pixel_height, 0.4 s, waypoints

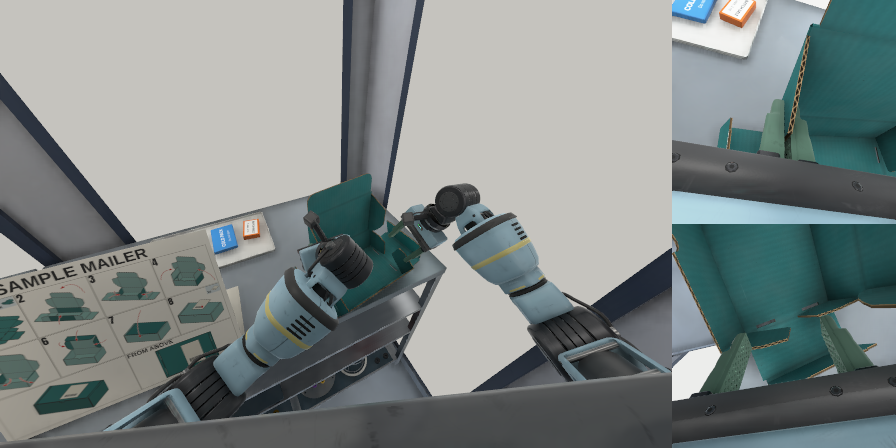R 183 497 460, -40 90 18, -45 -36 82, 71. L -55 450 413, -35 60 72, 89 -1 45, 3. Base. Head -5 42. Camera 599, 0 67 74, 100 0 0

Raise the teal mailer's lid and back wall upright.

R391244082472493501501 L314246149501500500502 B500500500
